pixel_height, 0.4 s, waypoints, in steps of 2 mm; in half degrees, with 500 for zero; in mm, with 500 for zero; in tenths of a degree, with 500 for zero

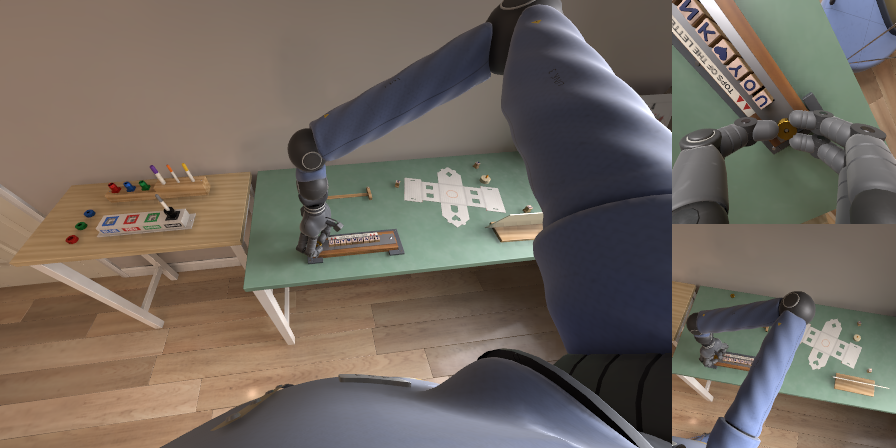R -59 674 448, 0 100 -1, -53 0 -85, 12, tips 0 -18 157, 15 15 159, -15 18 159. Base. Camera 1502, 0 78 62, 100 0 0

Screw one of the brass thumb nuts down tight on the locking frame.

R318244415501508499506t500497500i500503500m500502500 B500500500
